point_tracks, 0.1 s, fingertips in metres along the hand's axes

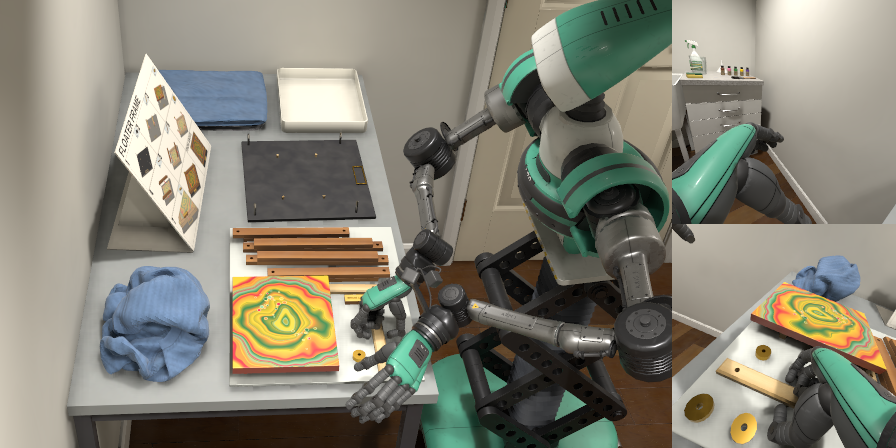R 87 237 1775, -3 94 33, -99 1 -11, 19, tips 17 23 106, 17 70 108, 6 44 74, -10 40 66, -21 39 60. L 37 276 1484, -79 52 33, 10 -41 91, 96, tips 15 12 123, 21 -106 124, 4 -106 125, -13 -107 122, -28 -104 102. Base. Camera 1300, 7 -77 -63
0: (380.0, 284.7, 1.735)
1: (386.8, 338.6, 1.777)
2: (368.1, 339.0, 1.772)
3 thumb: (0.017, 0.023, 0.106)
4 index: (0.017, 0.070, 0.108)
5 middle: (0.006, 0.044, 0.074)
6 ring: (-0.010, 0.040, 0.066)
7 little: (-0.021, 0.039, 0.060)
10: (413.8, 351.3, 1.445)
11: (359.0, 365.4, 1.537)
12: (353.5, 404.7, 1.432)
13 thumb: (0.015, 0.012, 0.123)
14 index: (0.021, -0.106, 0.124)
15 middle: (0.004, -0.106, 0.125)
16 ring: (-0.013, -0.107, 0.122)
17 little: (-0.028, -0.104, 0.102)
base: (0.000, 0.000, 0.000)

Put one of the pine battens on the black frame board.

0: (379.9, 284.8, 1.735)
1: (384.8, 338.7, 1.776)
2: (369.7, 339.0, 1.773)
3 thumb: (0.018, 0.028, 0.106)
4 index: (0.018, 0.065, 0.108)
7 little: (-0.021, 0.039, 0.059)
10: (413.9, 351.2, 1.445)
11: (359.1, 365.4, 1.537)
12: (353.6, 404.7, 1.432)
